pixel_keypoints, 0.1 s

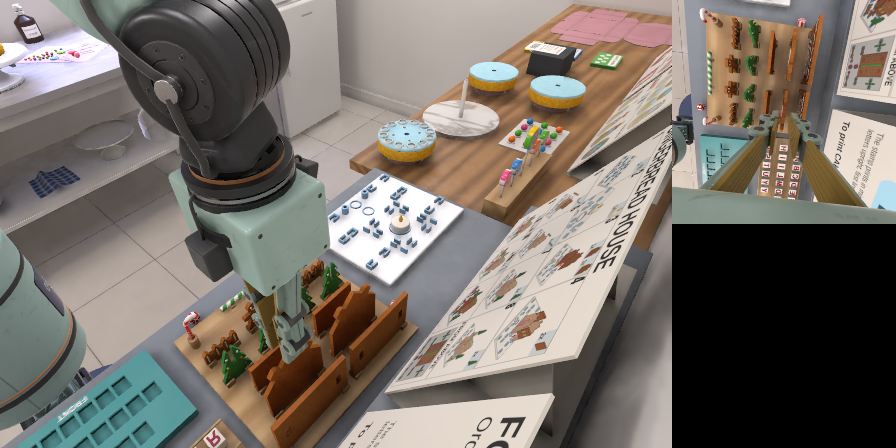R -63 138 501, 6 74 67, 73 43 -54, 18. Base. Camera 1494, -6 -74 -67

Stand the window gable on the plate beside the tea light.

R433585529 B500500500
